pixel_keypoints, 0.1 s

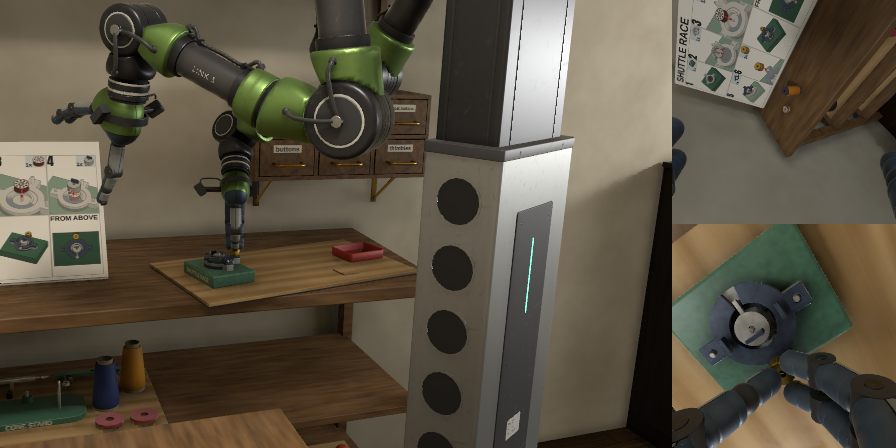R -213 39 1666, -4 97 24, -15 -25 96, 0, tips 0 -10 144, 12 6 147, -12 6 147. L -396 -107 1246, -64 49 59, 47 86 -20, 126, tips 0 75 145, 12 -74 147, -12 -74 147. Base. Camera 512, 5 -97 -23

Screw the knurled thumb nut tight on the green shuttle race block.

R399444500396529501402526499t500509496i500492496m500492496 L286332500268456500230340500i500500500m500500500 B500500500
